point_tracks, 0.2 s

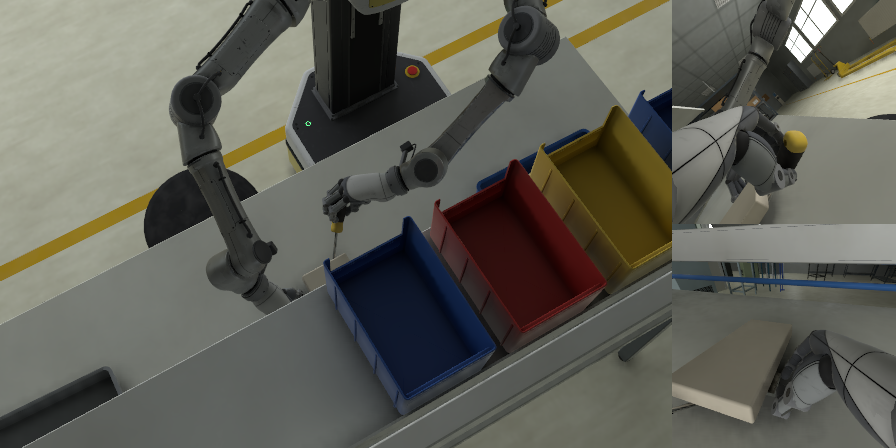R -56 186 1960, 49 7 87, 48 81 -34, 3, tips 17 37 122, 19 64 123, 7 47 80, -11 43 72. L 7 -33 1973, -43 53 73, 88 8 47, 24, tips 15 -30 134, 25 -70 136, 8 -70 135, -11 -65 131. Camera 1878, -1 -39 -92
0: (280.1, 307.5, 1.855)
1: (307.2, 302.7, 1.963)
2: (312.0, 311.4, 1.956)
3: (0.017, 0.037, 0.122)
4: (0.019, 0.064, 0.123)
5: (0.007, 0.047, 0.080)
6: (-0.011, 0.043, 0.072)
10: (362.9, 177.7, 1.885)
11: (346.9, 209.3, 1.983)
12: (329.4, 207.5, 1.962)
13: (0.015, -0.030, 0.134)
14: (0.025, -0.070, 0.136)
15: (0.008, -0.070, 0.135)
16: (-0.011, -0.065, 0.131)

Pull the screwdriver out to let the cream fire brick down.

0: (283.7, 305.8, 1.857)
1: (310.7, 301.0, 1.965)
2: (315.5, 309.6, 1.957)
3: (0.018, 0.037, 0.122)
4: (0.018, 0.064, 0.123)
6: (-0.010, 0.043, 0.071)
10: (362.9, 177.6, 1.885)
11: (343.9, 208.9, 1.979)
12: (332.2, 207.7, 1.965)
13: (0.019, -0.060, 0.123)
14: (0.023, -0.051, 0.130)
15: (0.006, -0.061, 0.132)
